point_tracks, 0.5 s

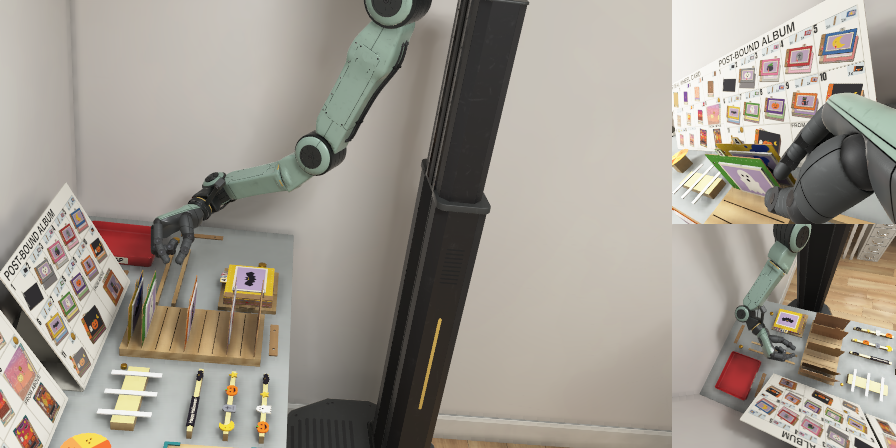R -393 81 1806, 12 83 -55, -96 -4 -28, 3, tips 20 39 148, 22 69 150, 8 52 90, -13 48 79. Base. Camera 1071, 12 -88 -46
0: (170.8, 215.5, 1.872)
1: (175.6, 256.8, 1.810)
2: (166.0, 256.5, 1.803)
3: (0.020, 0.039, 0.148)
4: (0.022, 0.069, 0.150)
5: (0.008, 0.052, 0.090)
6: (-0.013, 0.048, 0.079)
base: (0.000, 0.000, 0.000)

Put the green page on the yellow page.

0: (167.1, 222.6, 1.870)
1: (163.0, 260.4, 1.790)
2: (154.5, 259.4, 1.788)
3: (0.020, 0.045, 0.147)
4: (0.022, 0.065, 0.149)
5: (0.007, 0.053, 0.088)
